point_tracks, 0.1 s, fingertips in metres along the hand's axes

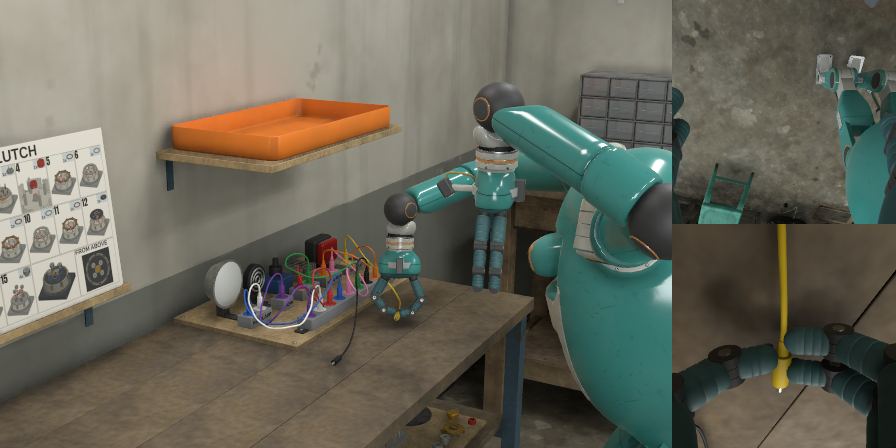R 136 201 2061, -1 100 9, 100 2 -7, 3, tips 0 -12 129, 12 8 129, -12 8 131. L 229 62 1394, 0 96 26, 25 -25 93, 126, tips 0 75 145, 12 -74 147, -12 -74 147. Base. Camera 752, 0 -96 -26
0: (398.6, 261.0, 2.050)
1: (392.3, 315.7, 2.062)
2: (403.0, 315.9, 2.060)
3 thumb: (0.000, -0.012, 0.129)
4 index: (0.012, 0.008, 0.129)
5 middle: (-0.012, 0.008, 0.131)
10: (494.3, 185.7, 1.363)
11: (495.4, 251.3, 1.462)
12: (485.3, 280.8, 1.326)
13 thumb: (0.000, 0.075, 0.145)
14 index: (0.012, -0.074, 0.147)
15 middle: (-0.012, -0.074, 0.147)
base: (0.000, 0.000, 0.000)

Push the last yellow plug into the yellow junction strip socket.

0: (398.7, 256.1, 2.047)
1: (393.1, 310.9, 2.059)
2: (402.3, 311.1, 2.057)
3 thumb: (0.000, 0.003, 0.119)
4 index: (0.012, -0.002, 0.124)
5 middle: (-0.012, -0.006, 0.123)
10: (494.2, 185.7, 1.363)
11: (495.4, 251.3, 1.463)
12: (485.3, 280.8, 1.326)
